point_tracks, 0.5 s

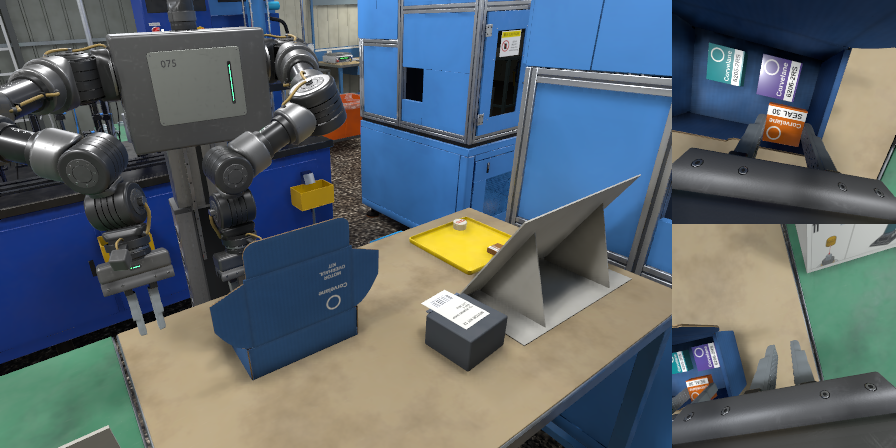R -316 172 763, 20 97 16, -86 25 -45, 19. L -173 164 931, 14 95 29, -85 26 -45, 48. Base. Camera 633, -4 -90 -43
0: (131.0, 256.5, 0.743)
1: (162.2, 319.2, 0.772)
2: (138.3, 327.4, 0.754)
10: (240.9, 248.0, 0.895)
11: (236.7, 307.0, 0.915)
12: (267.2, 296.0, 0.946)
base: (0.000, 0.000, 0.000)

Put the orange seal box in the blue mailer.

0: (131.5, 256.6, 0.743)
1: (162.6, 319.3, 0.772)
2: (138.7, 327.4, 0.754)
10: (245.0, 275.9, 0.930)
11: (242.9, 331.4, 0.951)
12: (268.1, 321.6, 0.978)
